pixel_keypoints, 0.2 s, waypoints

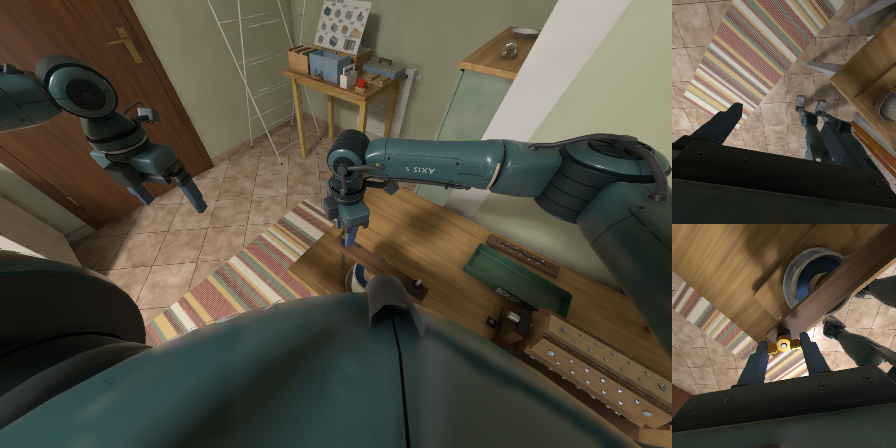R 21 19 523, 0 62 78, 36 73 -58, 43. L -327 -45 449, 0 62 79, 98 15 -12, 110. Base. Camera 627, 0 -62 -79

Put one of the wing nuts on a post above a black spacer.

R510456502502494507514529495 L294387500 B500500500
